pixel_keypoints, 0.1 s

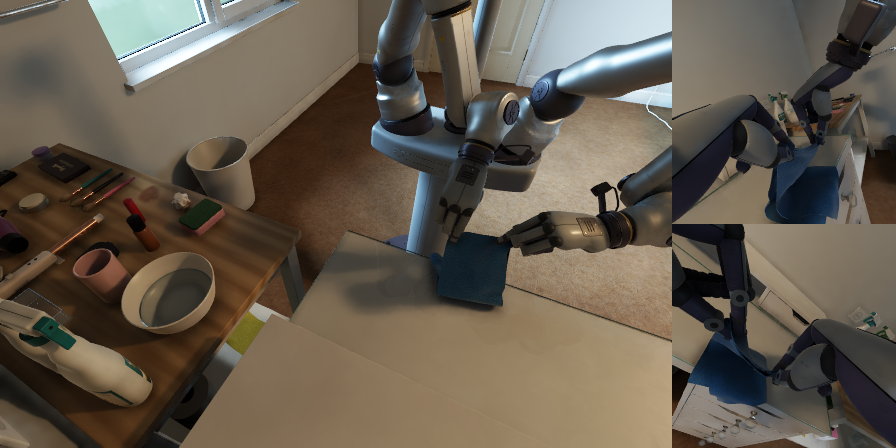R 240 22 680, -8 77 63, -50 51 -70, 0, tips 18 43 138, 23 56 138, 6 34 91, -11 28 71. L 323 37 629, -65 37 66, 75 20 63, 0, tips 16 -44 138, 23 -55 138, 6 -33 82, -11 -28 70. Camera 1358, -5 -69 -73

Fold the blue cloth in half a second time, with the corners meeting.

R635416463618491468616499467t503536484i497467481m500498496r500500500 L746472460675510475671508474t505466485i497530483m500501497r500499500
